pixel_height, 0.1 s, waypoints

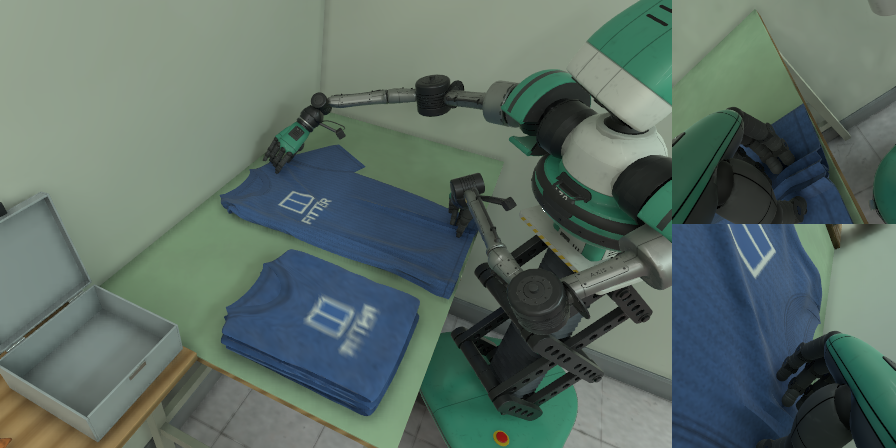R -109 776 1222, -39 91 15, -46 -5 -89, 47, tips 13 4 124, 20 77 126, 4 56 126, -12 57 122, -28 90 109. L 403 776 966, 0 100 0, -40 0 -92, 31, tips 14 -21 124, 21 -67 125, 4 -66 125, -13 -56 122, -28 -90 109. Base. Camera 792, 5 63 77, 100 -8 0

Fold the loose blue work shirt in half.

R281165010501500498493t502502500i500493499m500492499r500492500l500500500 L460227012500500499488t500493500i500506500m500506500r500508500l500500500 B500500501
